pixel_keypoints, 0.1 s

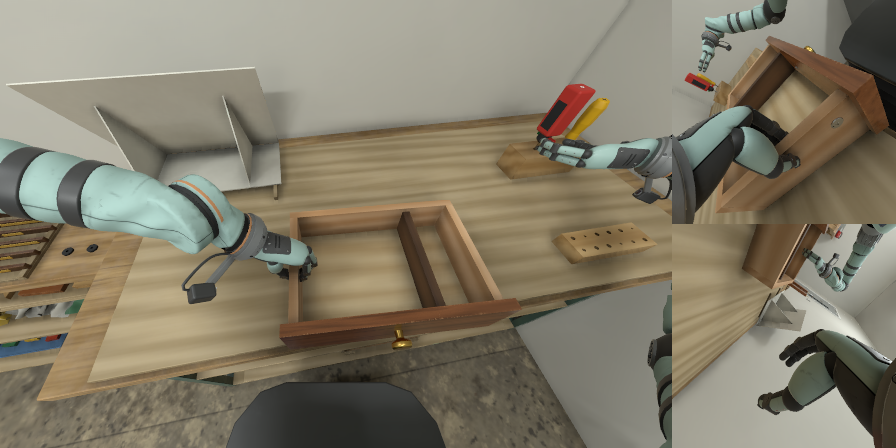R 430 -154 453, -29 -59 76, -96 19 -22, 52, tips 13 7 104, 18 71 105, 4 72 105. L -71 91 413, 0 60 80, -99 13 -10, 8, tips 12 -27 104, 18 -47 106, 5 -49 105. Base. Head 0 42. Camera 464, 0 -60 -80

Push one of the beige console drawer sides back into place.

R796419498731377497706384500t500500500i500500500m500500500 L448522494455579495465577493t506464480i497527485m499512494 B500500500
